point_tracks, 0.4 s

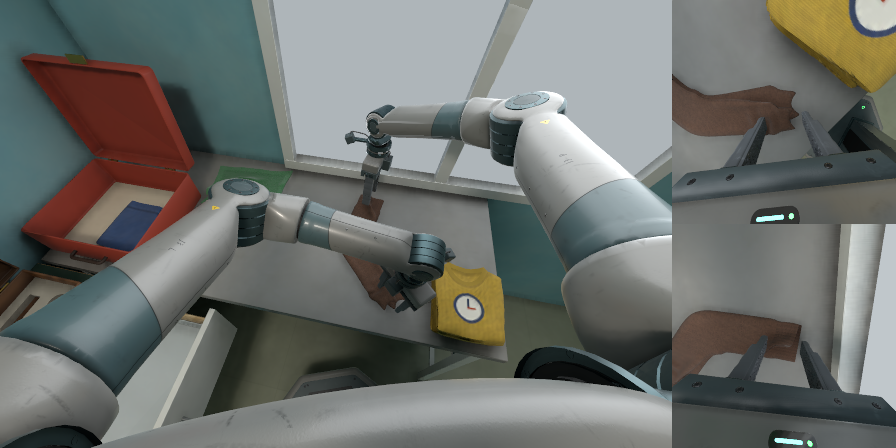R 111 -98 913, -4 65 76, 40 -69 61, 60. L 145 188 723, -5 50 87, 54 75 -39, 64. Base. Head -8 55. Camera 937, 0 -57 -82
0: (374.0, 164.0, 0.821)
1: (364.6, 201.0, 0.888)
2: (372.4, 186.0, 0.937)
10: (402.4, 280.3, 0.619)
11: (400.4, 308.7, 0.706)
12: (380.6, 281.4, 0.739)
base: (0.000, 0.000, 0.000)
head: (-0.140, 0.961)

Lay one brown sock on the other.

0: (372.0, 170.2, 0.851)
1: (363.4, 204.7, 0.921)
2: (370.1, 191.8, 0.963)
10: (400.5, 283.0, 0.644)
11: (396.4, 306.9, 0.735)
12: (381.8, 286.7, 0.761)
head: (-0.143, 0.959)
